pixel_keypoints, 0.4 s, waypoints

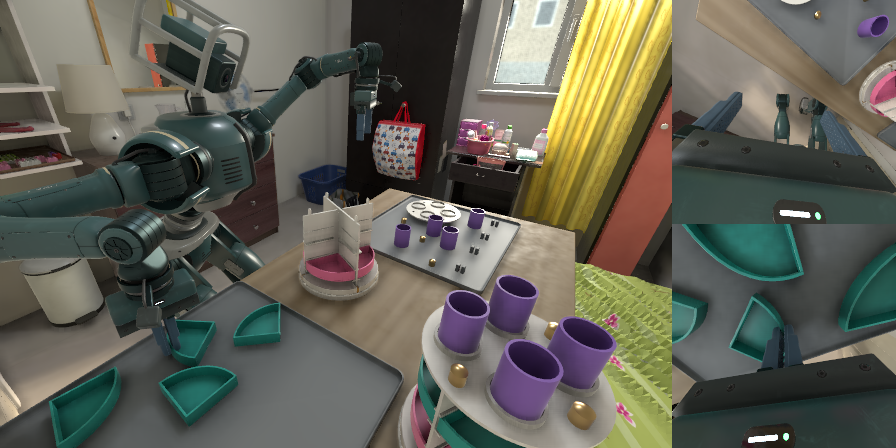R -278 202 506, -2 89 46, -74 30 -60, 4. L 87 -283 932, -2 89 46, -27 43 -86, 110. Base. Camera 1240, 2 -89 -46

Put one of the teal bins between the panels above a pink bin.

R314587492339668490327677496 L529299500 B500500500
